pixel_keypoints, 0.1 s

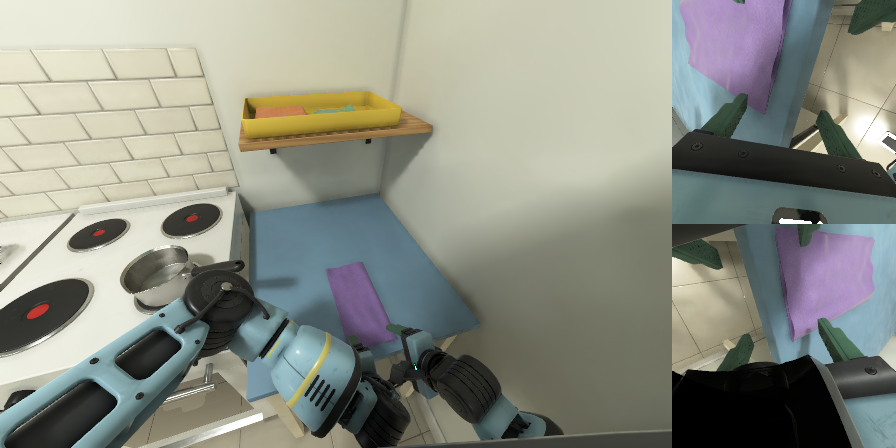R 150 307 558, -31 20 93, -22 -97 14, 85. L 52 337 554, -8 15 99, 20 97 -13, 91. Base. Head -3 40. Camera 1407, 0 -76 -64

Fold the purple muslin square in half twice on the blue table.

R590715523562718521553654517 L531745513525737513515668509
